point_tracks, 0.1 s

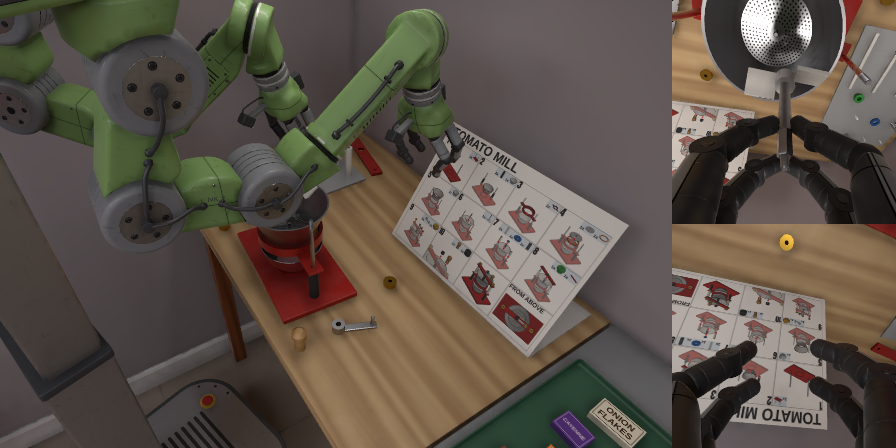R 171 -122 894, 22 57 79, -72 -45 52, 43, tips 19 -29 146, 18 30 146, -18 30 146, -18 -30 146. L -69 -161 946, 25 57 78, -65 -50 57, 6, tips 19 11 146, 18 -11 146, -18 -6 146, -18 4 146. Base. Camera 794, 0 -76 -65
0: (422.8, 108.0, 0.799)
1: (441.9, 164.0, 0.878)
2: (413.6, 151.0, 0.911)
3: (0.019, -0.029, 0.146)
4: (0.018, 0.030, 0.146)
5: (-0.018, 0.030, 0.146)
6: (-0.018, -0.030, 0.146)
10: (278.7, 93.3, 0.852)
11: (295.9, 138.4, 0.953)
12: (303.9, 143.6, 0.939)
13: (0.019, 0.011, 0.146)
14: (0.018, -0.011, 0.146)
15: (-0.018, -0.006, 0.146)
16: (-0.018, 0.004, 0.146)
base: (0.000, 0.000, 0.000)

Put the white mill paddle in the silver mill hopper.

0: (422.8, 108.1, 0.799)
1: (442.0, 164.0, 0.878)
2: (413.7, 151.0, 0.911)
3: (0.019, -0.030, 0.146)
10: (269.6, 115.2, 0.846)
11: (288.8, 159.3, 0.945)
12: (294.9, 163.7, 0.934)
13: (0.019, -0.008, 0.136)
14: (0.018, 0.018, 0.130)
15: (-0.018, 0.019, 0.130)
16: (-0.018, -0.023, 0.129)
